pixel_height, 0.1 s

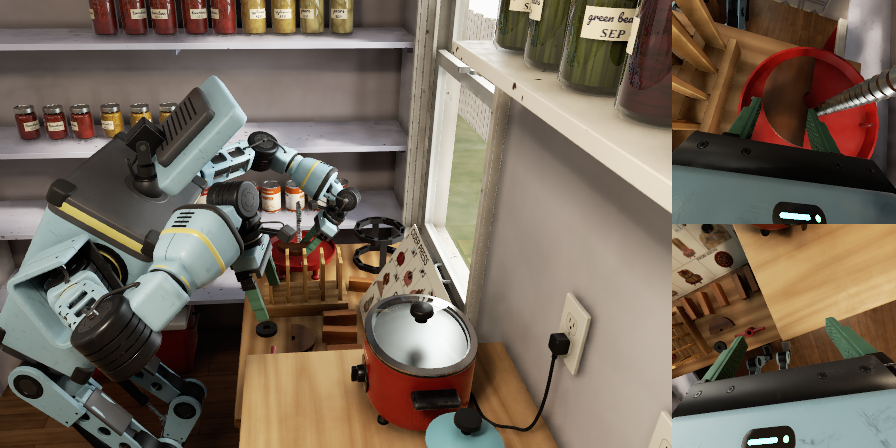R -125 635 924, 26 97 -2, -7 0 -100, 110. L -87 904 1596, -64 77 -8, -11 1 99, 61. Base. Camera 1004, 0 46 89, 100 -1 0

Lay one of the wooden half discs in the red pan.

R267295370 L305245097500500500490 B500500500
